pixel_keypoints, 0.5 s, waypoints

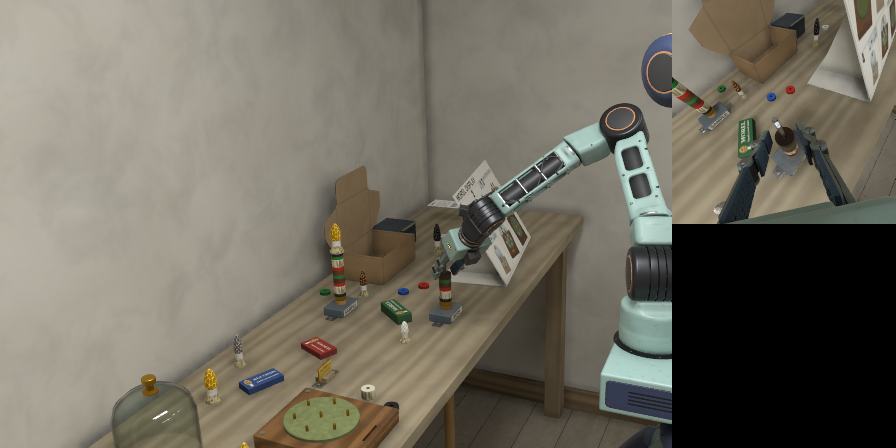R 285 119 1996, -20 49 85, 93 -18 32, 44. Base. Camera 891, -7 -95 -31

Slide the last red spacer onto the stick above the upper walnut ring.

R628516486601552486622545486
